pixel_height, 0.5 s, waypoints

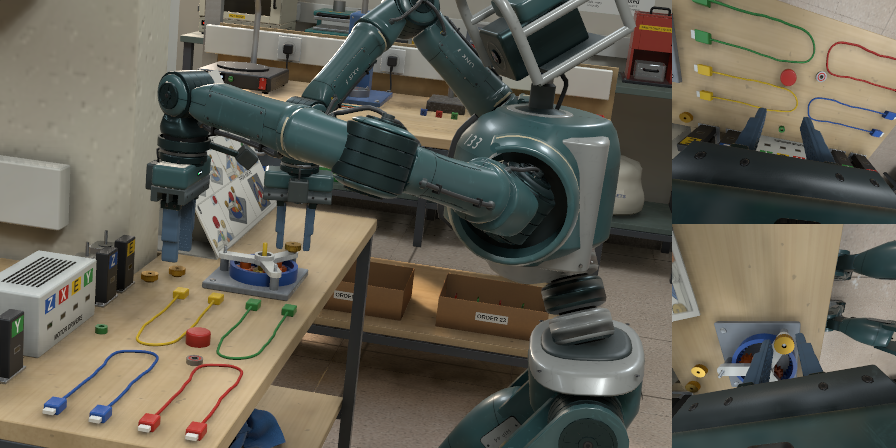R -23 515 1781, 0 100 0, 100 0 3, 33. L -174 442 1453, -1 100 -1, -18 -1 -98, 49. Base. Camera 574, 2 26 97, 100 -9 0

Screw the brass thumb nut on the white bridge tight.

R292241060499379501500 L176246132 B500500500
